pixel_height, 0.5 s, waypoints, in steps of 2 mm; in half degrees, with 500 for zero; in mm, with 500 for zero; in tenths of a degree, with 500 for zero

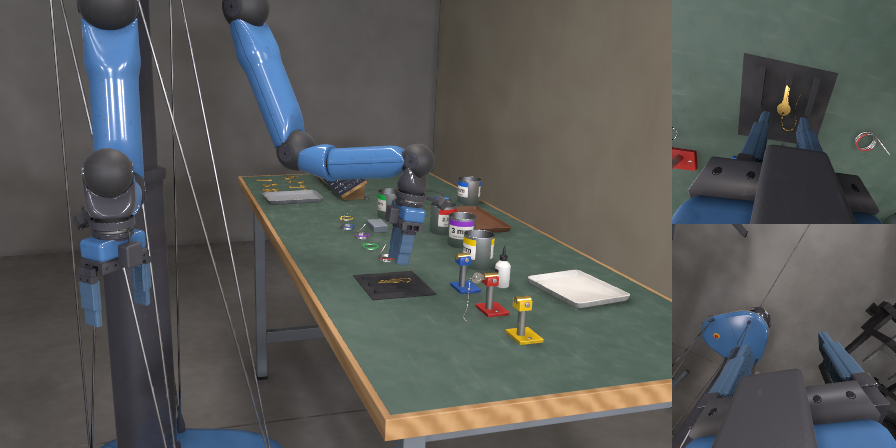R -348 445 1072, 0 100 0, -50 0 -87, 94. L 150 507 1540, -15 99 -4, -25 0 97, 40. Base. Camera 1427, 0 27 96, 100 -1 0

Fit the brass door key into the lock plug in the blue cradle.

R118306491 L397276434500501500500 B500500500
